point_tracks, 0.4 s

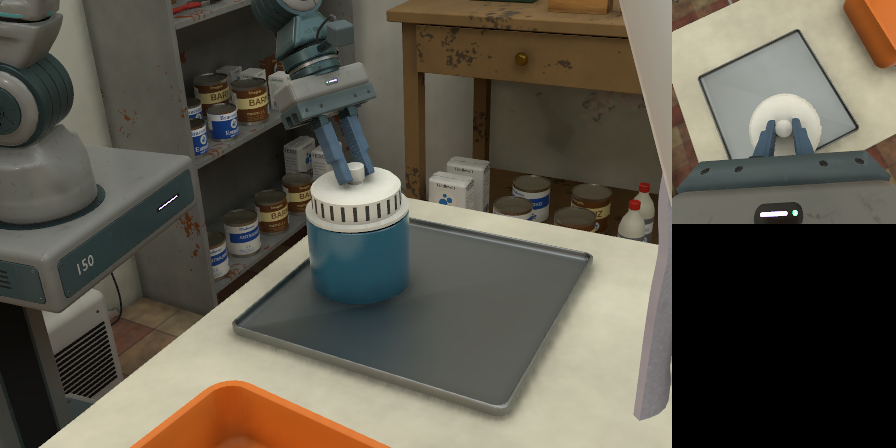R 22 -65 937, 36 93 2, -79 32 -51, 23. Camera 525, -6 -89 -45
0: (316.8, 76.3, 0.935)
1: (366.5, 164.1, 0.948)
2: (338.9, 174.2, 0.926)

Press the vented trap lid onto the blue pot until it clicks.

0: (317.8, 86.0, 0.940)
1: (360.0, 175.8, 0.948)
2: (347.2, 180.6, 0.938)
